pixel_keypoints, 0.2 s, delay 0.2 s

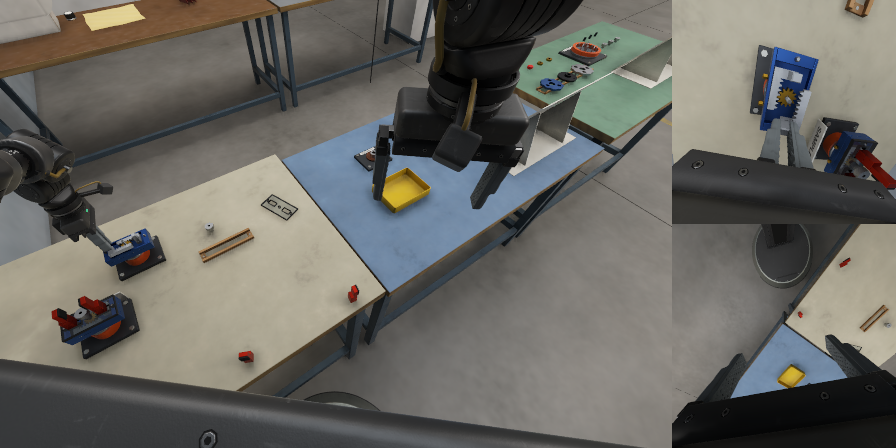R 113 -38 361, 0 59 81, -99 -9 7, 110. L -607 53 773, 10 70 71, 55 56 -62, 11. Camera 762, 0 -59 -81

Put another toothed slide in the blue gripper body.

R625318501644459501538445501 L240477517273531513272525505
